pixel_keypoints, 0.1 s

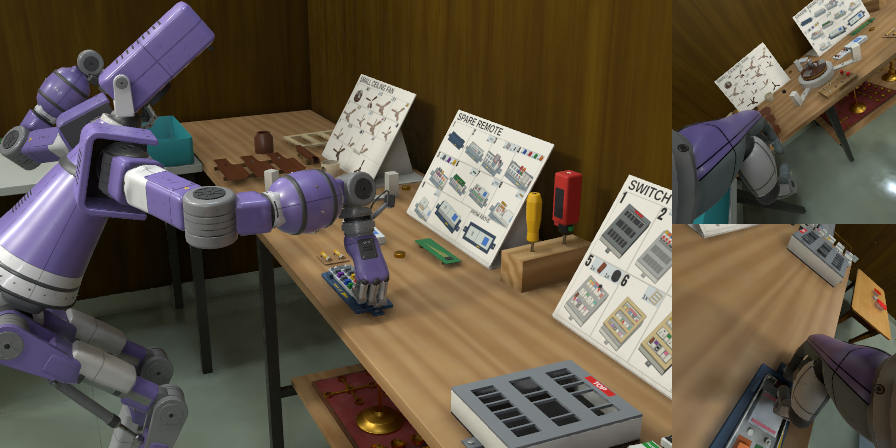R 67 150 1592, -8 80 59, 34 58 -74, 3, tips 17 34 106, 18 60 107, 7 43 74, -10 40 66. L -554 -261 2252, 3 94 33, -96 12 -25, 8, tips 18 -30 106, 18 -64 108, 6 -43 74, -10 -41 66. Base. Camera 696, -3 -94 -34

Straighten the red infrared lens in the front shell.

R539541500530608499534616502t500503500i500498501m500500500r500500500 L298296500297361500310359500t500500500i500500500m500500500r500500500 B500500500
